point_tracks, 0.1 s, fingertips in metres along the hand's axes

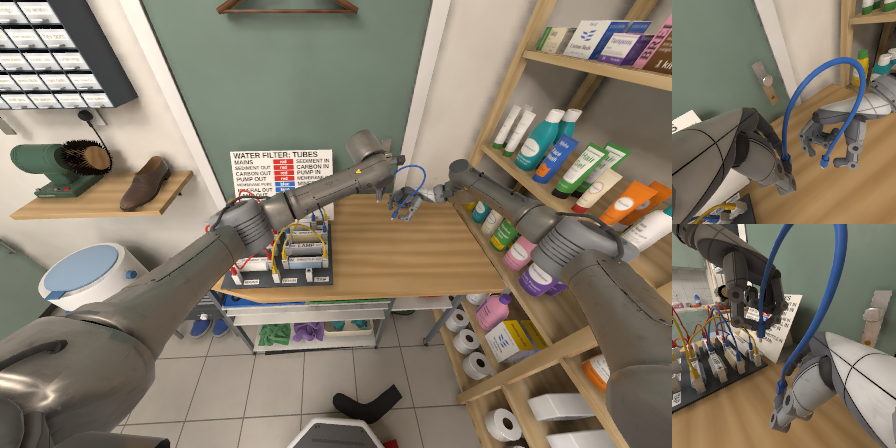R 212 -38 810, -59 72 36, -57 -69 45, 19, tips 16 26 122, 17 76 124, 7 47 80, -10 43 71. L 149 -96 759, 22 77 59, -14 63 -77, 1, tips 18 -39 122, 19 -63 123, 7 -49 68, -11 -47 60. Base. Head 3 43. Camera 1534, 0 -73 -69
0: (417.8, 186.5, 0.767)
1: (397.5, 216.1, 0.801)
2: (390.1, 208.8, 0.819)
3 thumb: (0.016, 0.026, 0.122)
4 index: (0.017, 0.076, 0.124)
5 middle: (0.007, 0.047, 0.080)
6 ring: (-0.010, 0.043, 0.071)
10: (374.7, 161.6, 0.688)
11: (378.9, 196.4, 0.752)
12: (378.9, 193.1, 0.767)
13 thumb: (0.018, -0.039, 0.122)
14 index: (0.019, -0.063, 0.123)
15 middle: (0.007, -0.049, 0.068)
16 ring: (-0.011, -0.047, 0.060)
base: (0.000, 0.000, 0.000)
head: (0.061, 0.754)

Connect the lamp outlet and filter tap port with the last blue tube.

0: (418.0, 186.5, 0.766)
1: (397.7, 216.1, 0.800)
2: (390.2, 208.8, 0.818)
3 thumb: (0.015, 0.026, 0.122)
10: (374.8, 161.6, 0.688)
11: (379.0, 196.3, 0.751)
12: (379.0, 193.1, 0.767)
13 thumb: (0.022, -0.066, 0.108)
14 index: (0.024, -0.039, 0.109)
15 middle: (0.007, -0.048, 0.068)
